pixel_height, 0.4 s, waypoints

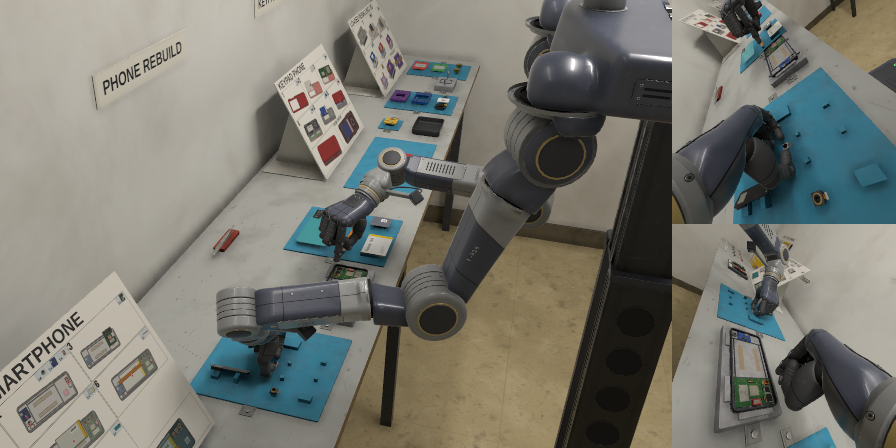R 21 782 1236, -28 91 -29, -64 -41 -65, 0, tips 21 44 80, 18 47 124, 6 43 74, -10 41 66, -22 39 60. L -94 849 965, 1 100 2, -21 2 -98, 8, tips 17 -30 106, 18 -63 107, 7 -43 74, -10 -41 65, -21 -40 59. Base. Camera 849, 1 49 87, 100 -2 0

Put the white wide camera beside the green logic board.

R336255067t500500501i500500500m500500500r500499501l500500500 L273365001501507500501t500500500i500500500m500500500r500500501l500500500 B500500500
